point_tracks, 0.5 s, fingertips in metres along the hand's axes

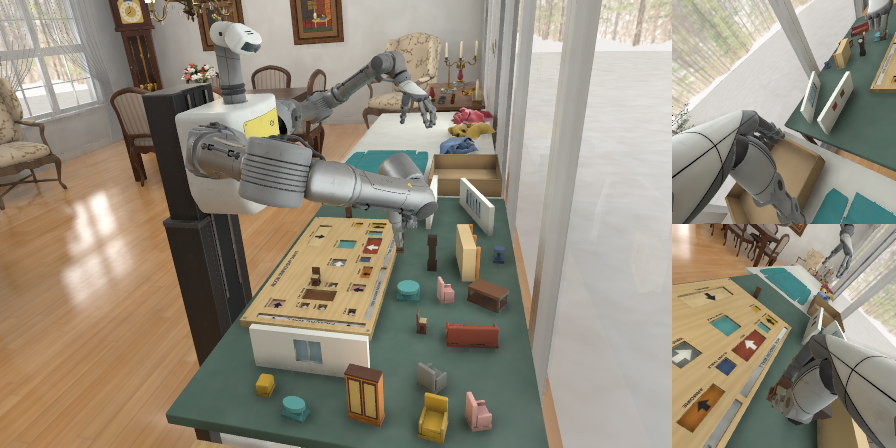R 159 41 1128, 8 91 40, 23 -41 88, 5, tips 16 34 134, 18 64 135, 7 48 71, -11 44 63. L 285 -368 1649, 7 91 41, -71 -24 66, 104, tips 9 10 133, 25 -112 135, 6 -113 135, -11 -113 131. Base. Camera 596, -8 -91 -41
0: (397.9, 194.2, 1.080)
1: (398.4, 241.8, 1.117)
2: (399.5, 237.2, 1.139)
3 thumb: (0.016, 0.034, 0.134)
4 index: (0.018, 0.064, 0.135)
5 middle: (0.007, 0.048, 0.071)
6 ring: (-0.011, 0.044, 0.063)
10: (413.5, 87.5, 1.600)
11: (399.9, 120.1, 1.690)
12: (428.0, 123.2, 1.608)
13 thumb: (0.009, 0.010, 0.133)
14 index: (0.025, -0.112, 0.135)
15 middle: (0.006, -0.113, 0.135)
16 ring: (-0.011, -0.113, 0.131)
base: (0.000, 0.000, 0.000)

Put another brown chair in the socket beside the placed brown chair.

0: (342.1, 210.9, 1.027)
1: (344.6, 259.3, 1.069)
2: (346.5, 255.1, 1.086)
3 thumb: (0.019, 0.061, 0.123)
4 index: (0.022, 0.037, 0.123)
5 middle: (0.007, 0.049, 0.068)
6 ring: (-0.011, 0.046, 0.060)
10: (413.3, 87.3, 1.599)
11: (399.7, 119.9, 1.689)
12: (427.9, 123.0, 1.607)
base: (0.000, 0.000, 0.001)
